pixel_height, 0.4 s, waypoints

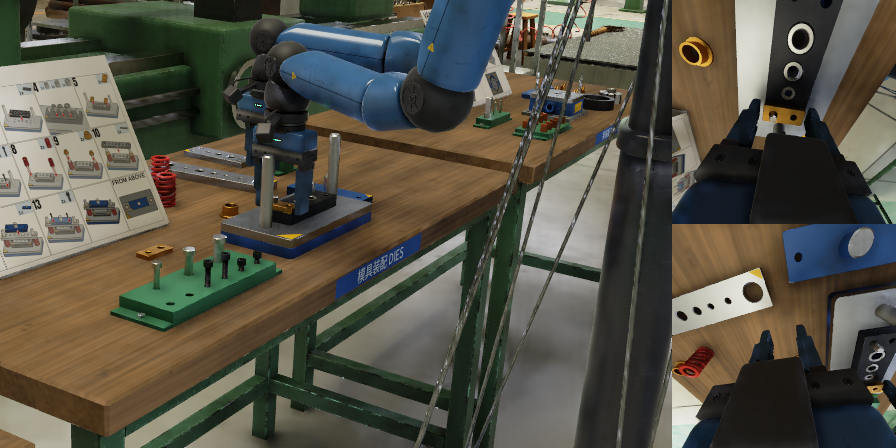R -104 455 1777, -2 100 1, 87 2 -49, 35. L -57 466 1562, 0 100 0, 87 0 -49, 65. Base. Camera 529, 2 30 95, 100 -7 0

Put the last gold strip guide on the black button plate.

R256165071500464499539 L288180100501496501500 B500500500
